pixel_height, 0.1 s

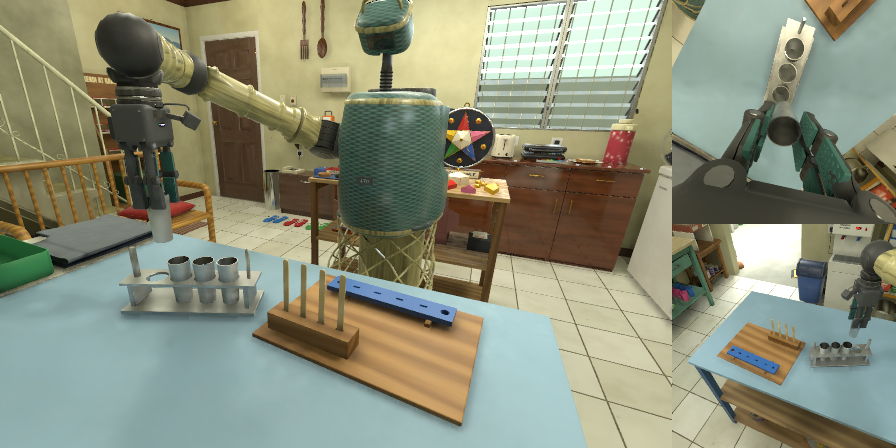R -310 139 547, 0 100 -1, -1 -1 -100, 35. Camera 363, 0 32 95, 100 -1 0

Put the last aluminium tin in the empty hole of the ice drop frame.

R148211190500500500495
